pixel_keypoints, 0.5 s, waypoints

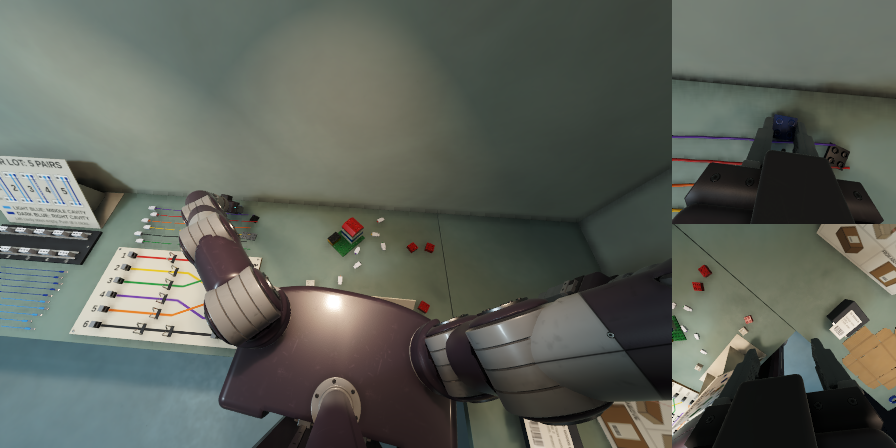R 471 182 495, 1 50 87, 75 57 -34, 74. L -444 -67 1080, 8 6 100, 98 15 -9, 31. Base. Head 12 60. Camera 925, 0 -50 -87

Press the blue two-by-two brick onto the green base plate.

R787611500703608500752655500 L385466481402473484397472481 B500500500
